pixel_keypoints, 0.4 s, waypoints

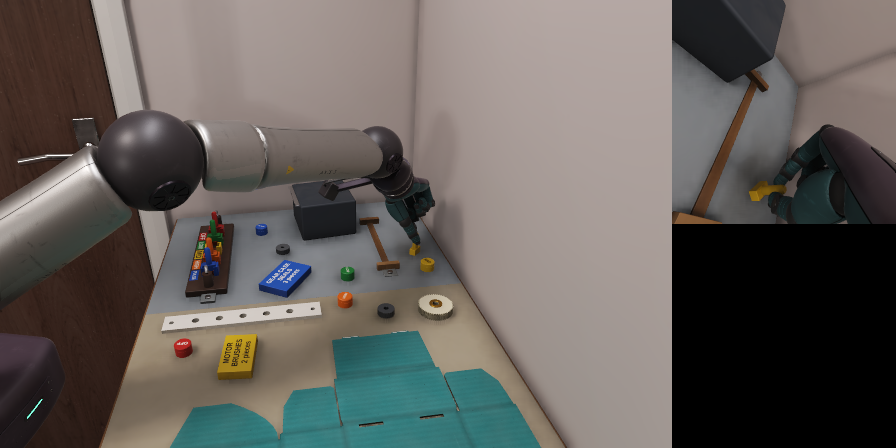R 145 19 937, 41 83 37, 11 -45 88, 0, tips 15 35 124, 17 55 126, 6 43 71, -10 40 63, -21 39 56. Base. Camera 483, -3 -89 -45

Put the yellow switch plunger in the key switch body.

R534396484559489478560480483t501511497i501489496m500500496r500500496l500501497 B500500500
